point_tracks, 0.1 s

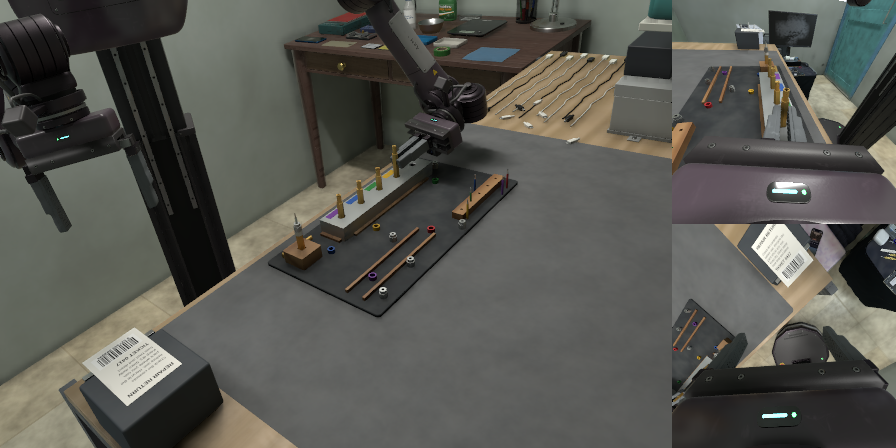R -303 -19 695, 24 88 42, -96 27 -1, 110. L 127 -127 1046, -74 61 -28, -58 -36 73, 9. Base. Camera 539, -13 -83 -54
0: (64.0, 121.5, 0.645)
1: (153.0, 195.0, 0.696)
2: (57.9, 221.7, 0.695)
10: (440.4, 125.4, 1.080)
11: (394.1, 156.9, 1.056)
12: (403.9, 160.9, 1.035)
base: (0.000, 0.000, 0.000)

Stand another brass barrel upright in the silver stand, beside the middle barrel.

0: (63.9, 121.5, 0.645)
1: (153.0, 195.1, 0.696)
2: (58.0, 221.8, 0.694)
10: (438.8, 126.5, 1.080)
11: (394.0, 158.8, 1.054)
12: (400.8, 161.7, 1.039)
